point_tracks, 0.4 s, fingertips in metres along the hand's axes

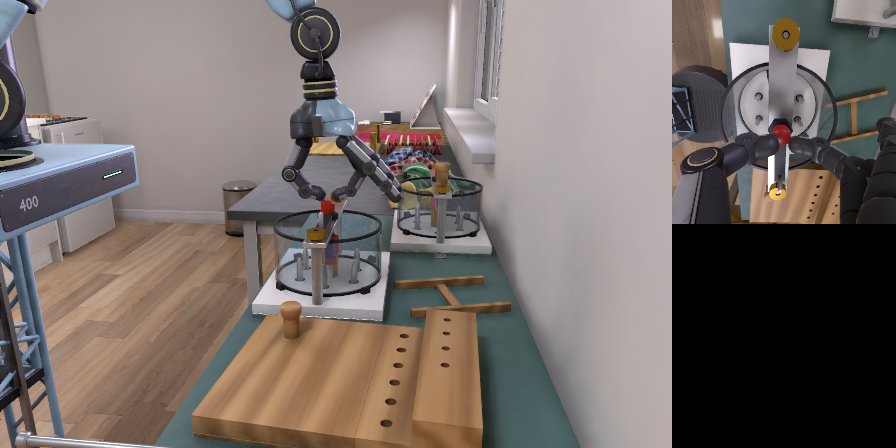R -12 -46 954, 8 96 28, 99 -3 -15, 10, tips 0 -18 157, 30 119 161, 0 16 160, -30 119 162. Camera 406, -1 -96 -29
0: (322.9, 130.2, 0.920)
1: (320.1, 197.8, 0.956)
2: (336.7, 197.1, 0.952)
3 thumb: (0.000, -0.018, 0.157)
4 index: (0.030, 0.119, 0.161)
5 middle: (0.000, 0.016, 0.160)
6 ring: (-0.030, 0.119, 0.162)

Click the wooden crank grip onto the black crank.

0: (322.7, 127.0, 0.918)
1: (318.5, 194.9, 0.955)
2: (337.9, 194.1, 0.950)
3 thumb: (0.000, -0.022, 0.158)
4 index: (0.030, 0.125, 0.158)
5 middle: (0.000, 0.020, 0.160)
6 ring: (-0.030, 0.125, 0.156)
